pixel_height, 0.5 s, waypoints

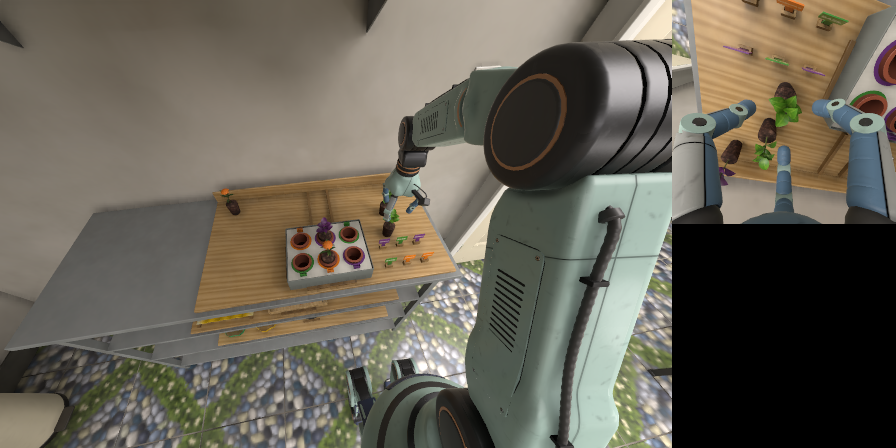R 183 524 466, 0 100 0, -99 0 10, 72, tips 0 -44 147, 38 22 147, -38 22 147. Base. Camera 668, 0 79 61, 100 0 0

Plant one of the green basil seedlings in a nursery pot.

R390221079500500500481t500511500i493496500m507496500 B500500500
